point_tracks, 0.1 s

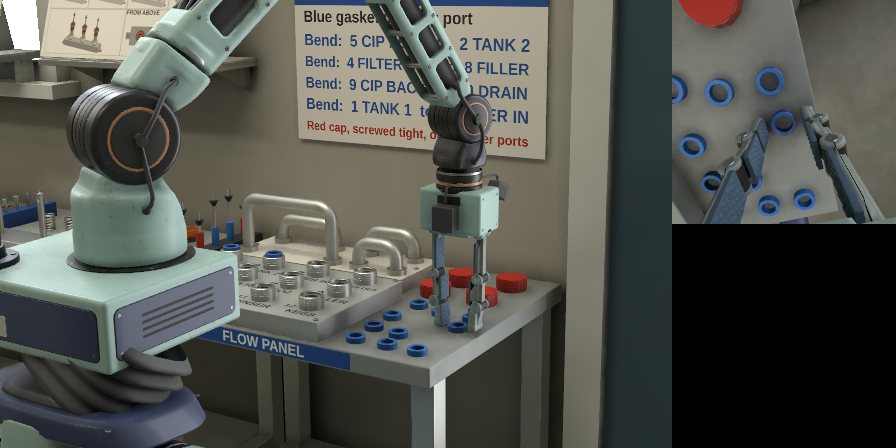R 173 126 1587, 2 97 23, 83 12 -54, 39. Base. Camera 527, -2 -97 -24
0: (457.9, 229.7, 1.559)
1: (438.9, 308.6, 1.603)
2: (476.0, 315.2, 1.571)
base: (0.000, 0.000, 0.000)

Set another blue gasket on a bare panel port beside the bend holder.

0: (457.7, 230.9, 1.560)
1: (450.9, 311.9, 1.593)
2: (463.5, 314.2, 1.582)
